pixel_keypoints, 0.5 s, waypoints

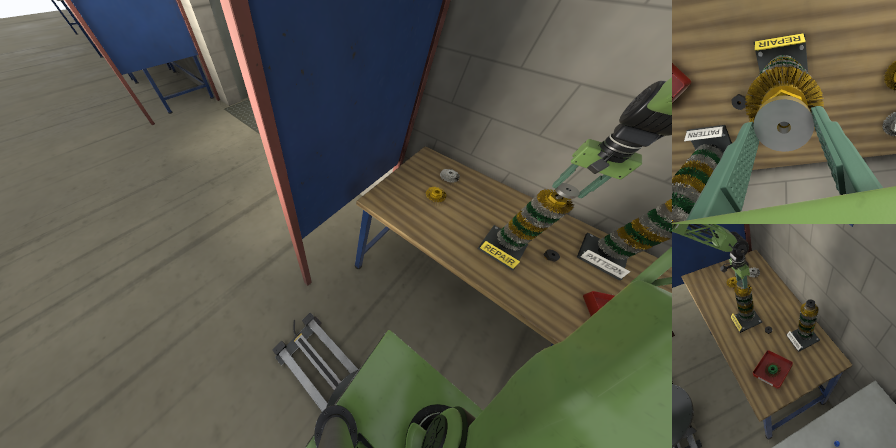R 692 -101 669, -1 59 80, -78 -50 36, 55. Base. Camera 801, 0 -59 -81

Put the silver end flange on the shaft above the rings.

R763404518739460518713445513 B500500500
